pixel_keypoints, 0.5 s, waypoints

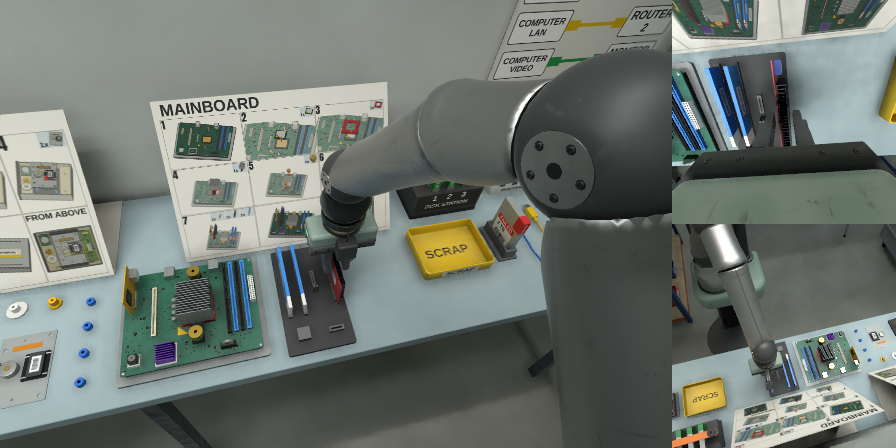R 0 73 730, -8 63 78, 97 -14 22, 25. Base. Camera 668, 6 -63 -78

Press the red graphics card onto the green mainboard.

R504493494494557498505554491 B500500500
